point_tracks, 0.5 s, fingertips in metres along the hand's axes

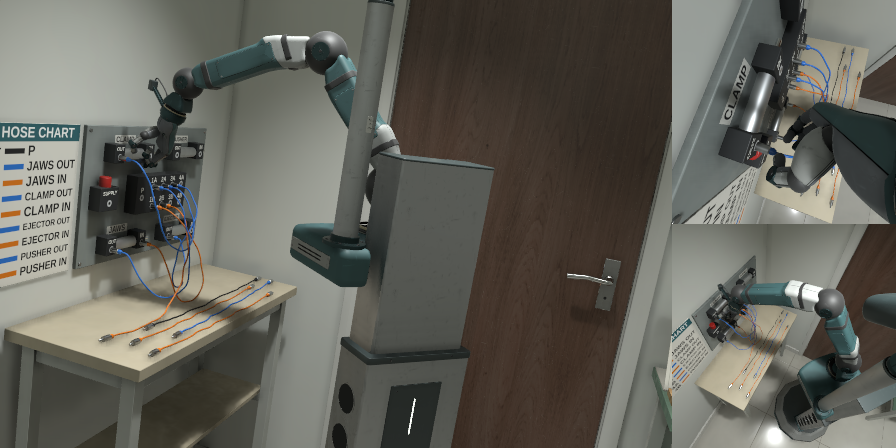R -506 -162 1694, -77 58 -26, 20 61 77, 11, tips 18 28 106, 17 66 108, 6 44 74. Base. Camera 602, 15 -97 -18
0: (172.8, 132.0, 1.725)
1: (130.1, 153.8, 1.682)
2: (135.5, 162.4, 1.706)
3 thumb: (0.018, 0.028, 0.106)
4 index: (0.017, 0.066, 0.108)
5 middle: (0.006, 0.044, 0.074)
base: (0.000, 0.000, 0.000)

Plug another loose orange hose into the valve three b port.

0: (205.8, 138.6, 1.699)
1: (164.8, 161.7, 1.649)
2: (168.4, 169.4, 1.676)
3 thumb: (0.018, 0.028, 0.107)
4 index: (0.017, 0.065, 0.108)
5 middle: (0.007, 0.044, 0.074)
